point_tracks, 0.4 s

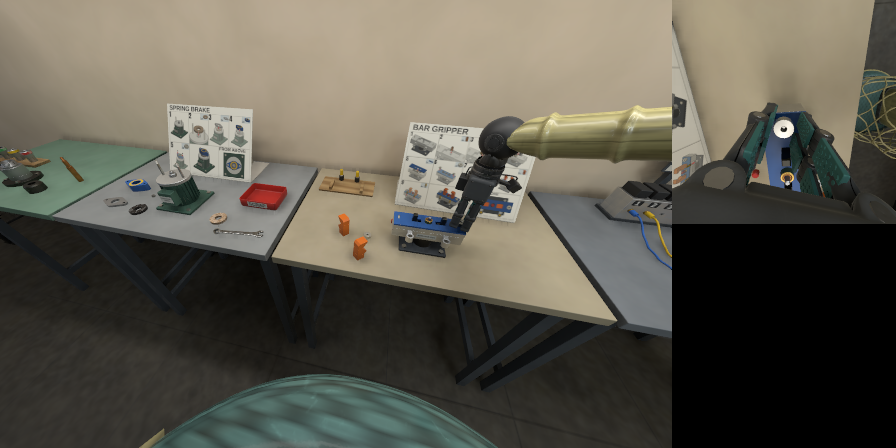R 358 -12 636, 0 75 67, -55 56 -62, 29. Base. Camera 533, 0 -74 -67
0: (479.4, 182.2, 0.556)
1: (462.8, 214.3, 0.651)
2: (459.4, 223.7, 0.620)
base: (0.000, 0.000, 0.000)

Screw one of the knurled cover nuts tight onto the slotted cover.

0: (478.8, 182.6, 0.557)
1: (455.1, 213.9, 0.654)
2: (466.9, 224.7, 0.619)
